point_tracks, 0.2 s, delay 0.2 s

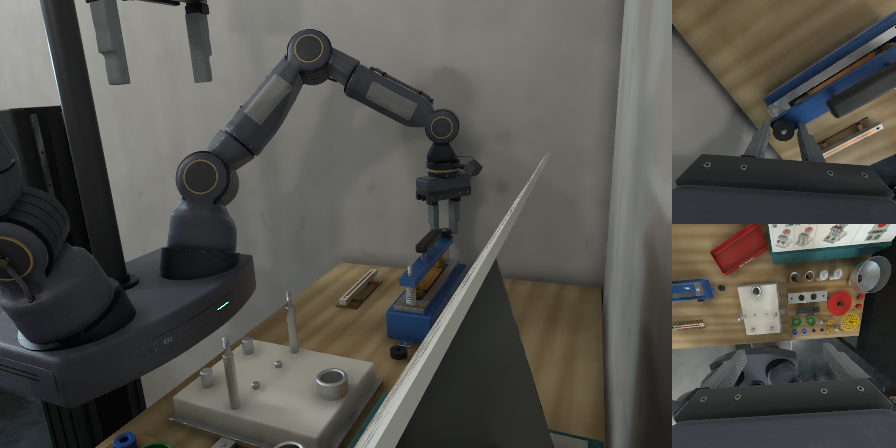R -183 -162 525, 7 96 26, -44 26 -86, 110. L 235 13 1076, 7 96 26, -90 17 -40, 39. Base. Camera 445, -7 -96 -26
0: (143.6, -54.6, 0.494)
1: (203.8, 70.7, 0.581)
2: (112.5, 70.7, 0.470)
10: (442.3, 174.5, 1.045)
11: (432.0, 231.5, 1.064)
12: (453.9, 226.7, 1.088)
base: (0.000, 0.000, 0.000)

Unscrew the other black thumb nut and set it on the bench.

0: (143.4, -54.6, 0.494)
1: (203.7, 70.7, 0.581)
2: (112.4, 70.7, 0.470)
10: (442.6, 174.3, 1.045)
11: (435.2, 230.5, 1.068)
12: (451.2, 227.3, 1.084)
